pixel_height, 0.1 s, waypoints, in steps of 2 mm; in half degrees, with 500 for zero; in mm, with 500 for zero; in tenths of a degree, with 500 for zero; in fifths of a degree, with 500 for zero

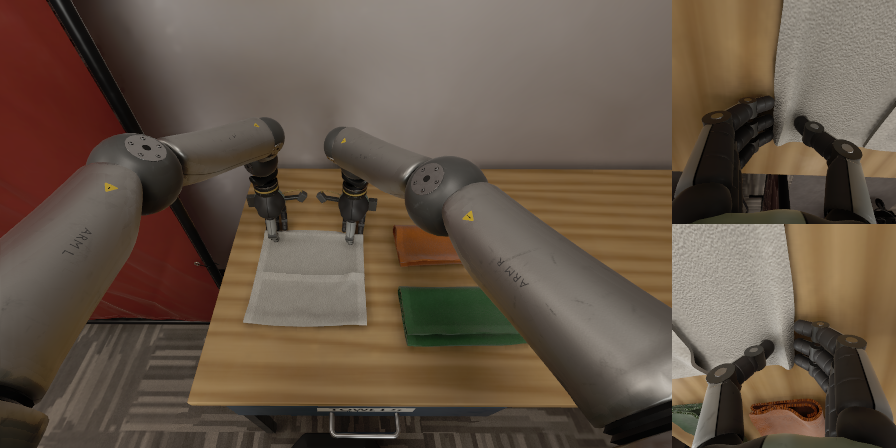R 44 643 523, -1 100 -8, 17 8 98, 22, tips 0 -20 145, 23 20 146, 0 19 146, -23 19 146. L -167 643 533, 1 100 -7, 8 -7 -99, 23, tips 0 21 145, 23 -20 146, 0 -20 146, -23 -19 146. Base. Head 0 49. Camera 1442, 0 75 66, 100 0 0

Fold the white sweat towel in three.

R351235399498499501488t500507500i500494500m500493500r500492500 L275233398498500500487t500492500i500507500m500507500r500507500 B500500500 E500501
